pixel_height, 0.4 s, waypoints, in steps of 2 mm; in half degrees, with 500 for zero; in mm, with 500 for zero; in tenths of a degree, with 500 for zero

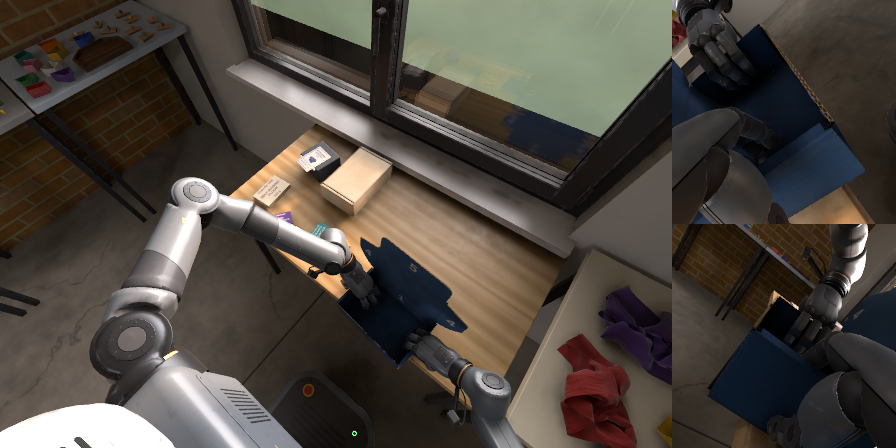R 148 915 136, -26 93 26, -62 -37 69, 6, tips 17 37 121, 25 60 123, 6 60 123, -14 63 120. L -3 921 298, -3 100 4, -73 -5 68, 66, tips 17 -6 123, 27 -88 125, 6 -89 125, -16 -88 121. Base. Camera 1672, -6 85 52, 100 7 0

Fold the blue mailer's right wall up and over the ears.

R412349369499497500494t502513495i500495499m500498499r500498499 L355294369501500505503t500499500i500499500m500493503r500500500 B500500499
